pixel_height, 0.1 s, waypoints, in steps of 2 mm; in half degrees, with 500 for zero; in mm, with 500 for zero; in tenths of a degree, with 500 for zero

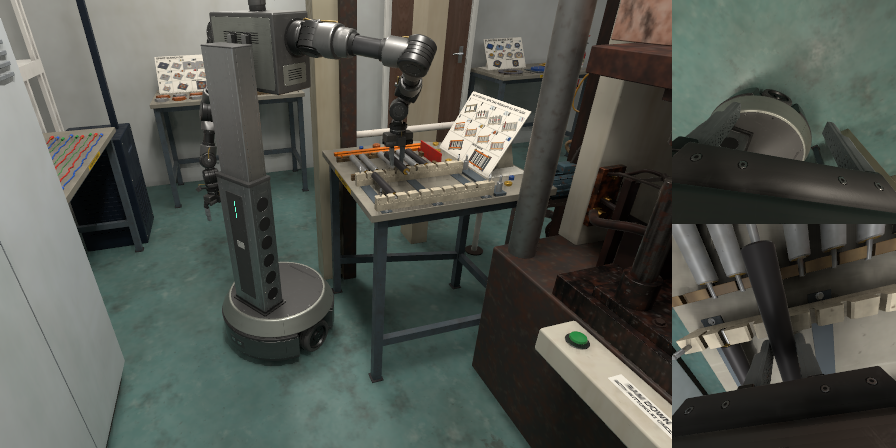R 229 597 1600, 0 100 0, 96 0 27, 29. L -632 987 1938, 0 100 0, 49 0 87, 110. Base. Camera 1549, -1 48 88, 100 2 0

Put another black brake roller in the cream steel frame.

R406169476500499500490 L217213281500501500500 B500500500
